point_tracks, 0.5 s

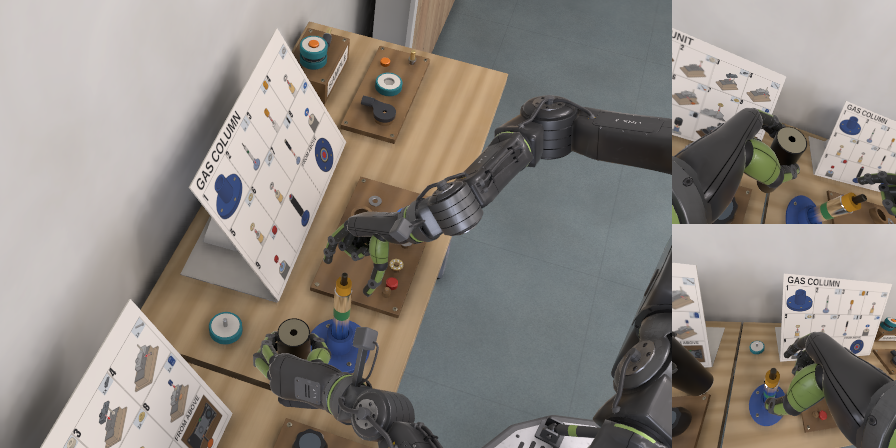R 20 77 1493, -36 80 49, -72 -57 40, 48, tips 15 4 124, 15 90 125, 7 43 74, -10 40 66, -21 39 60. L -64 174 1379, -10 -34 94, 99 -5 9, 39, tips 16 -18 124, 23 -71 125, 6 -74 125, -10 -43 56, -22 -42 51. Base. Camera 1427, 4 -62 -78
0: (376.4, 210.6, 1.435)
1: (363.4, 283.8, 1.479)
2: (332.5, 258.8, 1.506)
3: (0.015, 0.004, 0.124)
4: (0.015, 0.090, 0.125)
5: (0.007, 0.043, 0.074)
6: (-0.010, 0.040, 0.066)
7: (-0.021, 0.039, 0.060)
10: (296.9, 381.5, 1.266)
11: (311.6, 340.1, 1.382)
12: (271.4, 342.4, 1.376)
13: (0.016, -0.018, 0.124)
14: (0.023, -0.071, 0.125)
15: (0.006, -0.074, 0.125)
16: (-0.010, -0.043, 0.056)
17: (-0.022, -0.042, 0.051)
base: (0.000, 0.000, 0.000)

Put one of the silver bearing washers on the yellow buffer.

0: (379.7, 178.7, 1.503)
1: (370.6, 243.1, 1.565)
2: (348.5, 230.5, 1.577)
3: (0.017, 0.019, 0.107)
4: (0.016, 0.075, 0.107)
5: (0.007, 0.044, 0.074)
7: (-0.021, 0.039, 0.059)
10: (297.4, 380.7, 1.266)
11: (307.0, 339.7, 1.380)
12: (276.7, 341.4, 1.376)
13: (0.019, -0.047, 0.117)
14: (0.022, -0.058, 0.121)
15: (0.005, -0.060, 0.120)
16: (-0.010, -0.044, 0.056)
